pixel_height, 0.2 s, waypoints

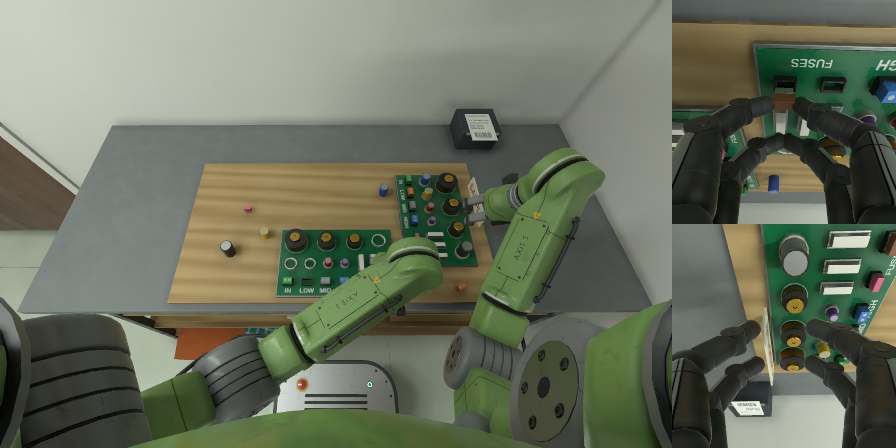R 339 600 369, 0 94 34, -100 0 -1, 37, tips 18 -27 146, 18 26 146, -18 26 147, -18 -26 147. L 120 682 265, 0 94 34, -100 0 0, 13, tips 18 14 146, 18 -15 146, -18 -4 145, -18 5 145. Base. Head 0 60. Camera 745, 0 87 50, 100 0 0

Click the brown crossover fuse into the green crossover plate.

R482213144500500500499i500500500m500500500r500500500 L385270051500500500488t500469482i500544470m500538469r500462469 B500500500
